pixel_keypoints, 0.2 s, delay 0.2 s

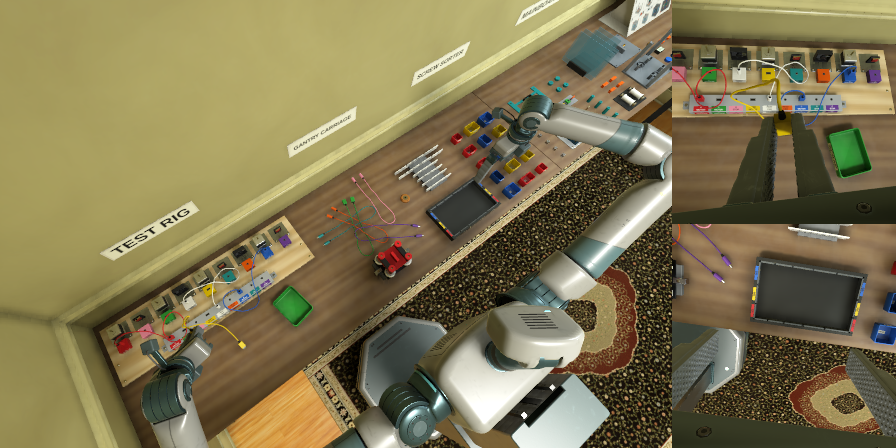R 518 -184 1118, 0 40 92, 81 -54 24, 128. L -367 287 881, -20 -13 97, 74 -67 7, 16. Base. Camera 1353, 0 -40 -92

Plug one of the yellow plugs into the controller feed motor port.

R672382500 L337647604343620586339628585 B500500500
